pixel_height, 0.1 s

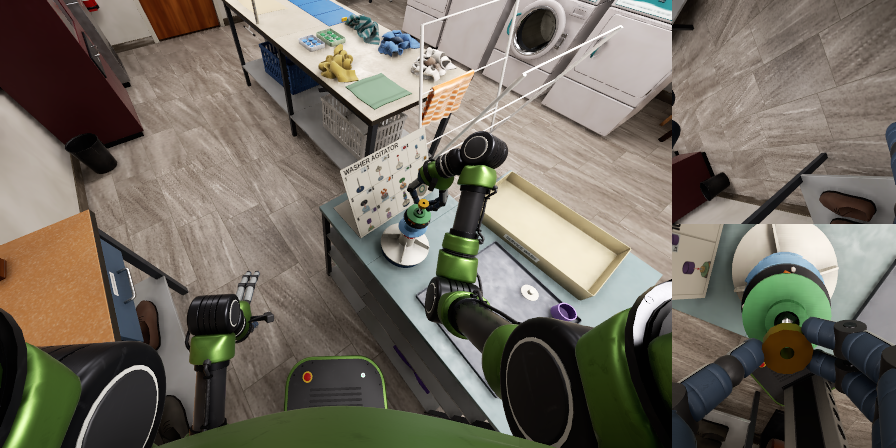R 264 614 472, 0 100 0, 90 0 -43, 22, tips 0 -20 145, 12 19 146, -12 20 146. L -233 722 208, -1 77 64, 1 64 -77, 126, tips 0 75 145, 12 -74 147, -12 -74 147. Base. Camera 915, 0 84 54, 100 0 0

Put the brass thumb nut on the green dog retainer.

R422202299500500500485t500508497i500494498m500492497 L252299193 B500500500
